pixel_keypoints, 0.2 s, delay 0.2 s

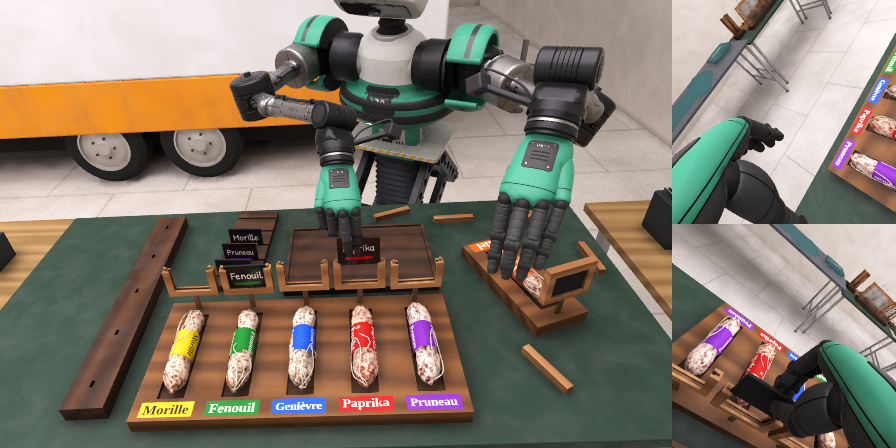R 27 33 813, 8 87 49, 0 49 -87, 0, tips 15 39 123, 23 53 125, 7 53 125, -10 42 56, -22 42 51. L 226 21 604, 5 82 57, 49 -52 70, 96, tips 15 12 123, 21 -106 124, 4 -106 125, -13 -107 122, -28 -104 102. Base. Camera 1485, -5 -82 -57

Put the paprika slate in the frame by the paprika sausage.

R512455515515539516515549516t502515494i498491496m498493496r500499501l500500500 L688399500 B500500500
